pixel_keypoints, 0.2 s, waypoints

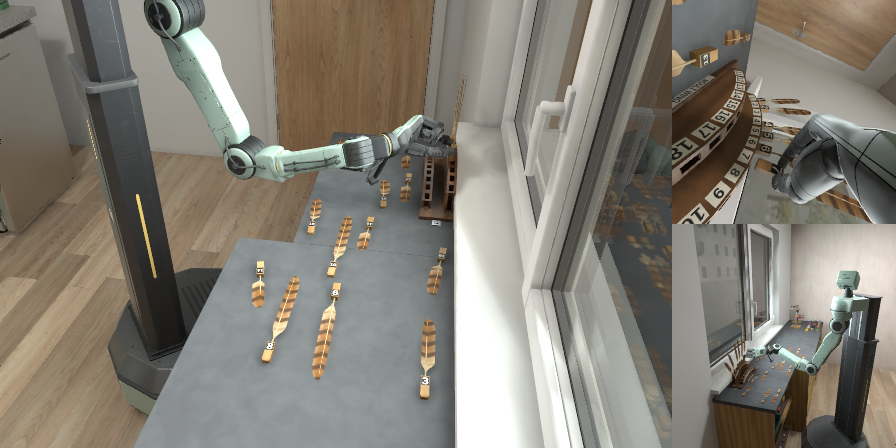R 298 -204 1552, 97 24 2, 18 -77 61, 1, tips 20 43 148, 22 72 150, 8 54 76, -13 52 68. Base. Camera 1643, 1 -82 -57

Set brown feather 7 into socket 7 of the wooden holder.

R568368501612387503611382500t502507498i500492498m500499500r499499501 B500500501
